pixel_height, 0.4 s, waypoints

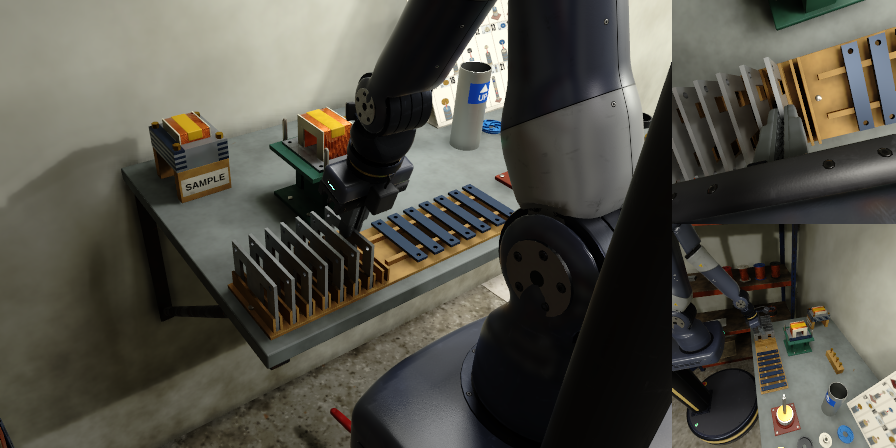R 27 488 691, -18 95 26, 83 0 56, 5. Base. Camera 566, 1 58 82, 100 -1 0

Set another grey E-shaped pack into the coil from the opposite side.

R350205109500500500496 B500500500
